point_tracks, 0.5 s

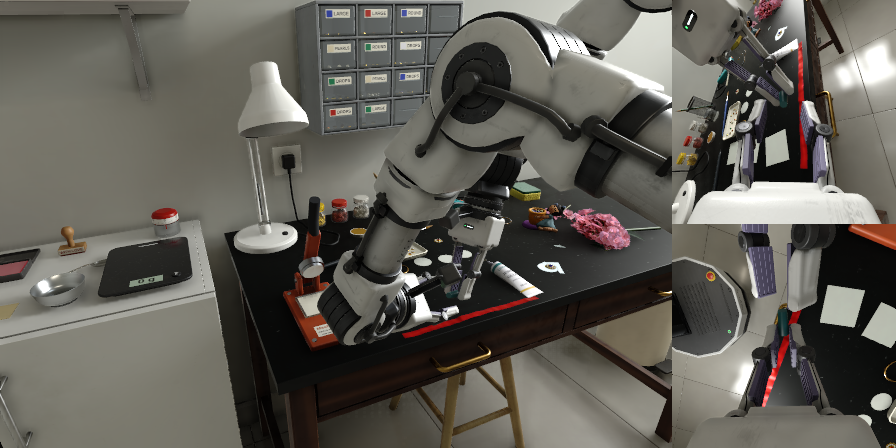R 212 111 711, -22 96 15, -68 -26 69, 12. L 172 119 673, 70 5 71, 30 88 -36, 40. Camera 467, -4 -92 -39
0: (476.8, 220.4, 0.694)
1: (466.1, 290.8, 0.700)
2: (449.8, 284.0, 0.722)
10: (396.6, 302.1, 0.587)
11: (447.7, 313.4, 0.662)
12: (433.1, 278.6, 0.684)

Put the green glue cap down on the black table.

0: (466.8, 217.6, 0.742)
1: (465.4, 280.1, 0.772)
2: (451.7, 274.7, 0.792)
10: (380.8, 304.0, 0.561)
11: (435.8, 315.7, 0.636)
12: (421.1, 279.4, 0.658)
